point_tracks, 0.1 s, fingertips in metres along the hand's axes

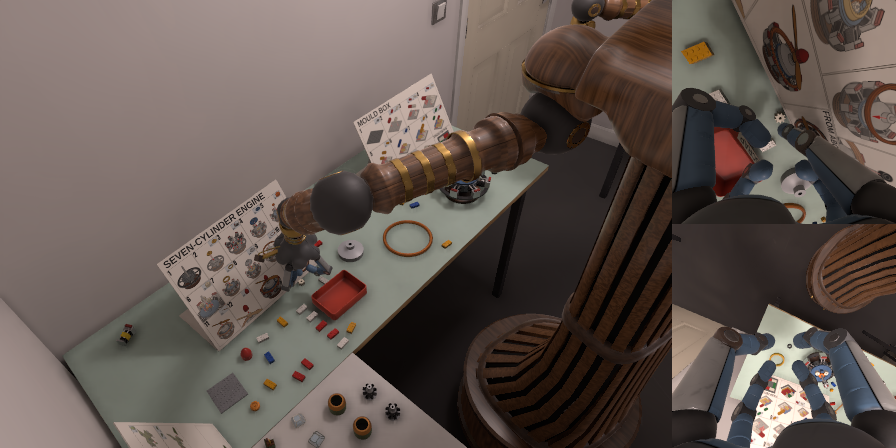R 720 -404 1546, 9 71 70, -90 36 -26, 43, tips 0 -32 179, 32 0 179, 0 31 179, -32 0 179. L -109 142 1460, 0 60 80, -94 -26 20, 15, tips 0 0 179, 34 0 132, 0 -34 132, -35 0 132. Base. Camera 1965, -9 -71 -70
0: (572.0, 59.7, 1.463)
1: (570.2, 92.6, 1.554)
2: (554.7, 98.5, 1.538)
3 thumb: (0.000, -0.032, 0.179)
4 index: (0.032, 0.000, 0.179)
5 middle: (0.000, 0.031, 0.179)
6 ring: (-0.032, 0.000, 0.179)
10: (295.9, 248.0, 1.364)
11: (293.1, 269.0, 1.463)
12: (303.9, 272.3, 1.456)
13 thumb: (0.000, 0.000, 0.179)
14 index: (0.034, 0.000, 0.132)
15 middle: (0.000, -0.034, 0.132)
16 ring: (-0.035, 0.000, 0.132)
base: (0.000, 0.000, 0.000)

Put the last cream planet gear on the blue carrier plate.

5 middle: (0.000, 0.032, 0.179)
10: (296.8, 252.4, 1.377)
11: (293.8, 272.7, 1.477)
12: (304.6, 276.1, 1.470)
16 ring: (-0.034, 0.000, 0.133)
